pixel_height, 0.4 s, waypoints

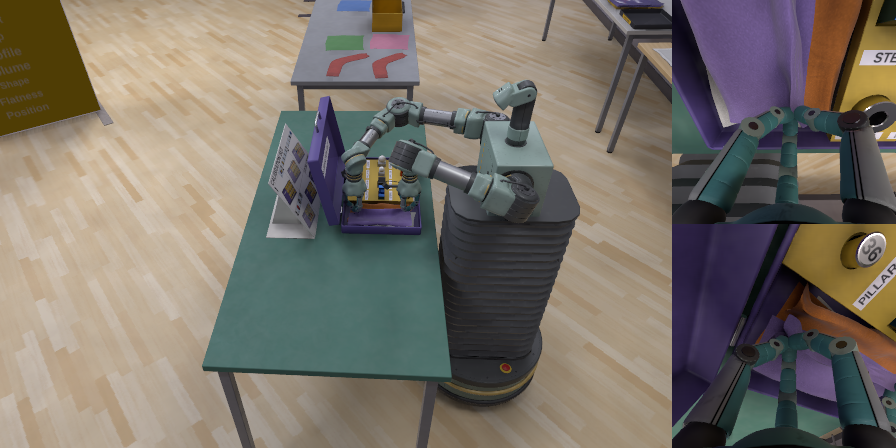R 29 1311 1595, 0 100 0, 100 0 -7, 0, tips 0 -1 146, 12 7 140, -1 8 146. L 238 1311 1581, 1 100 1, -44 0 90, 9, tips 0 21 142, 4 8 146, -5 6 146. Base. Camera 1354, -2 66 75, 100 4 0

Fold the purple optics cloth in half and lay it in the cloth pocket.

R354207043500500500505t500486499i507503505m488500497 L407208043500500500495t500502503i509487498m492488497 B500500500
